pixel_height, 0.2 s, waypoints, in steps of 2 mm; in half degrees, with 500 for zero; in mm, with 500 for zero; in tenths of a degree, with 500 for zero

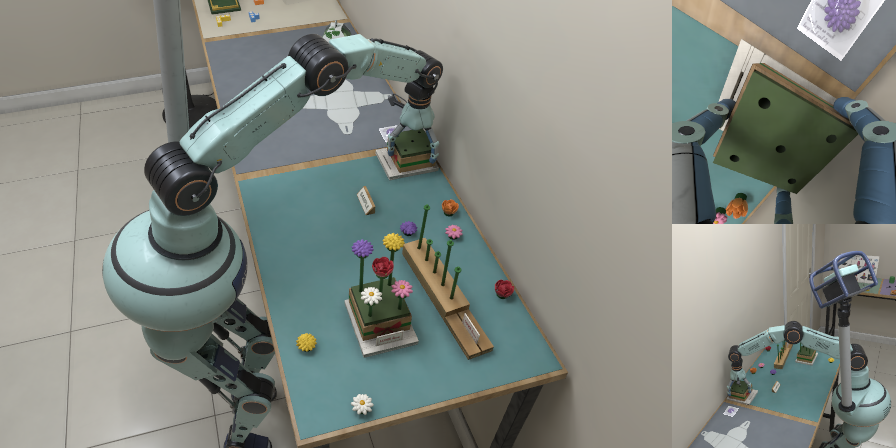R 214 1041 1299, -1 100 0, 96 1 28, 120, tips 0 -66 147, 60 34 147, -60 33 147. Base. Camera 1944, 0 72 69, 100 1 0

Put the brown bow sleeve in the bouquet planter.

R412149448500500500483t500506500i491495501m509496501 B501500500
